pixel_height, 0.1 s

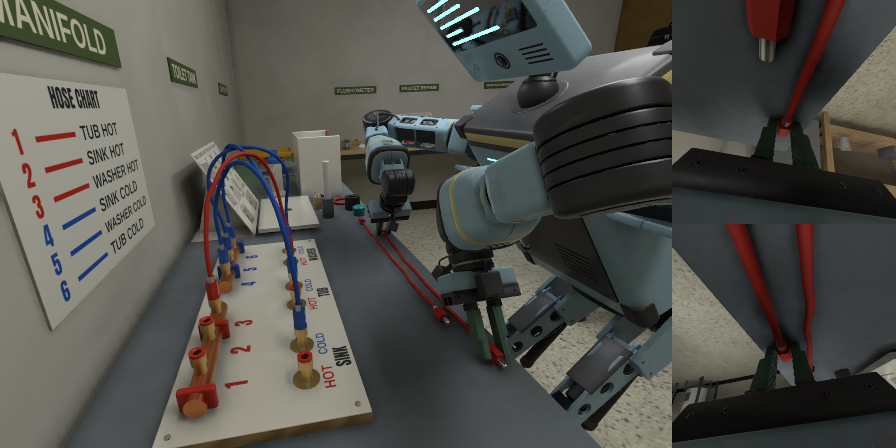R 127 365 1007, -10 82 57, -98 0 -17, 20. L 225 365 452, 10 82 -56, 98 0 18, 20. Base. Camera 380, -1 32 95, 100 4 0

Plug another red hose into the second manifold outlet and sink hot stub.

R382230015500500500480 L491349015500500500480 B500500500
